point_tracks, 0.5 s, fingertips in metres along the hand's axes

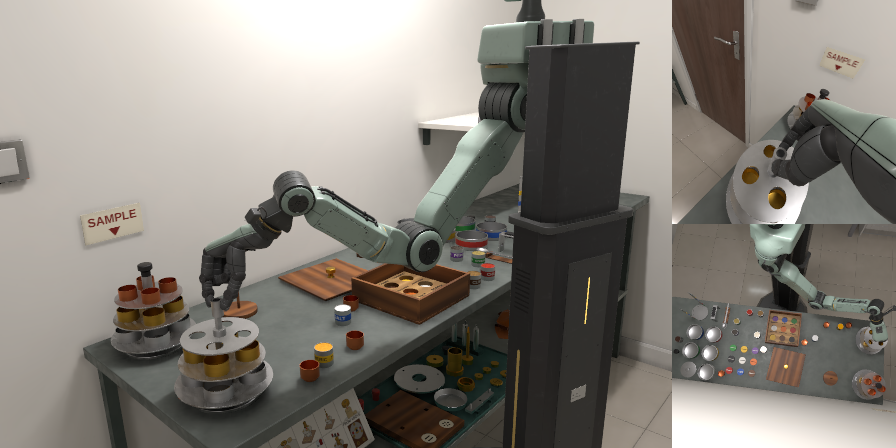R -233 150 1111, -16 99 -3, -85 -12 50, 7, tips 20 38 148, 21 74 150, 8 54 75, -13 52 67. Camera 657, -4 -96 -28
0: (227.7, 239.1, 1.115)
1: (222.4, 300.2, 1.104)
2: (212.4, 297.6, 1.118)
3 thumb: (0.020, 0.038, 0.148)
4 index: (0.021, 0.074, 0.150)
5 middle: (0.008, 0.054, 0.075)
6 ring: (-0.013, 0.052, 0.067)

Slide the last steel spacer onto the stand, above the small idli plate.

0: (228.7, 251.1, 1.122)
1: (222.3, 311.6, 1.113)
2: (214.7, 309.6, 1.123)
3 thumb: (0.020, 0.049, 0.146)
4 index: (0.023, 0.061, 0.146)
